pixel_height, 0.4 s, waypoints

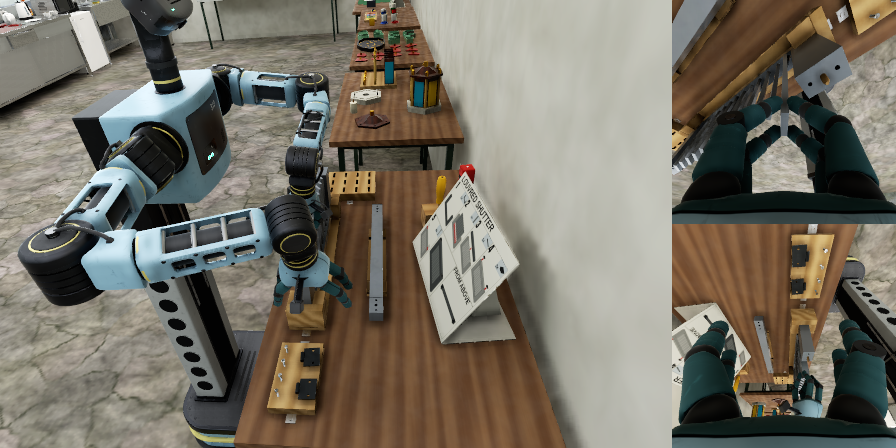R -86 552 544, 3 95 31, -100 0 9, 112, tips 19 -66 131, 19 66 131, -19 66 131, -19 -66 131. L -133 633 845, -12 98 13, -67 1 -74, 3, tips 19 10 131, 19 -9 132, -19 -9 130, -19 10 131. Base. Camera 892, -4 59 81, 100 8 0

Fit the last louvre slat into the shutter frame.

R312291340500500500500 L295227254489527491497t500491496i500516493m500512495r500488495 B500500500
